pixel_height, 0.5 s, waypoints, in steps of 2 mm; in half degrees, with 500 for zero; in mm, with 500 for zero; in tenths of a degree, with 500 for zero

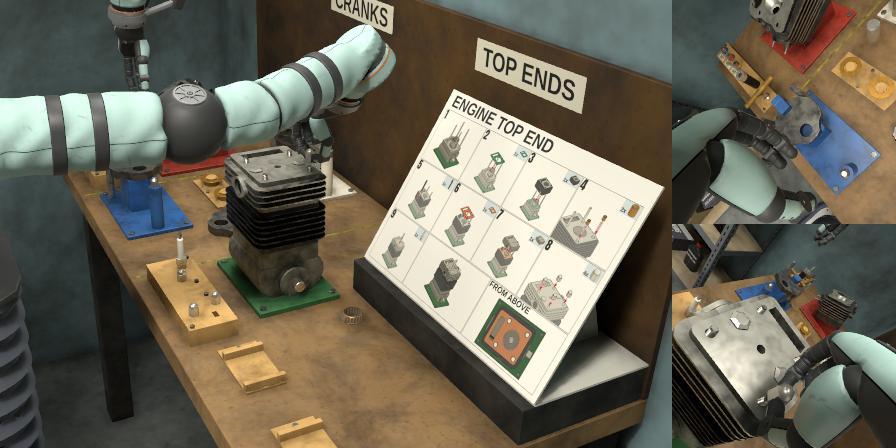R -29 471 1182, 0 100 -1, -62 1 79, 4, tips 15 27 91, 15 49 92, 5 38 53. L -329 430 1403, 19 91 -38, 42 -42 -80, 32, tips 13 -16 105, 20 -61 105, 5 -62 105. Base. Camera 1477, 1 44 90, 100 -2 0

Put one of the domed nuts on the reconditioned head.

R310164500500500500496t501505498i501495497m500500500 L141087523499500499501t500500500i500500500m500500500 B500500500
